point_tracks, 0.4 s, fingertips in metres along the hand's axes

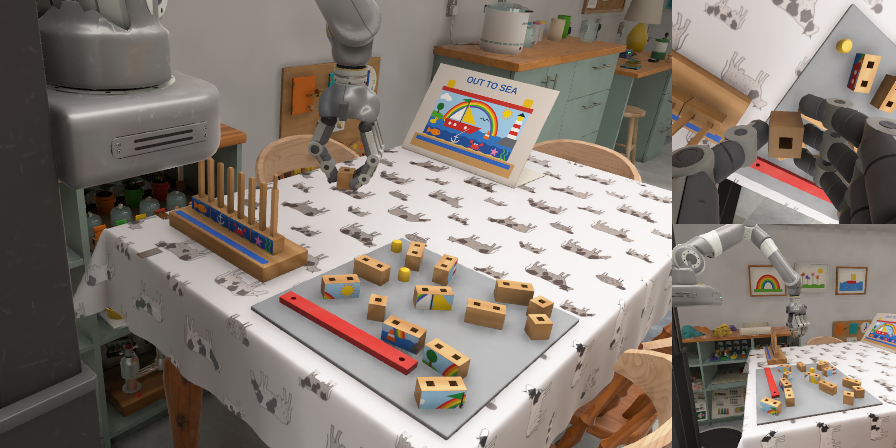R 19 -98 1174, -4 90 43, 98 12 -16, 27, tips 0 -25 176, 30 22 177, 0 25 178, -30 22 178. Base. Camera 612, 8 -90 -43
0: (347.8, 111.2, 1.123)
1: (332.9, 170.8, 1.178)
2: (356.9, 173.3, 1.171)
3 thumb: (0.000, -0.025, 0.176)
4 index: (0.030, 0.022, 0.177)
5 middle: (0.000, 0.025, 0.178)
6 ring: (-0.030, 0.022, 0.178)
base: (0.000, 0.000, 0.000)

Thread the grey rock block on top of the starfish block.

0: (308.5, 90.9, 1.088)
1: (299.2, 155.4, 1.134)
2: (314.5, 153.2, 1.148)
3 thumb: (0.000, -0.023, 0.175)
4 index: (0.030, 0.021, 0.177)
5 middle: (0.000, 0.022, 0.178)
6 ring: (-0.030, 0.021, 0.178)
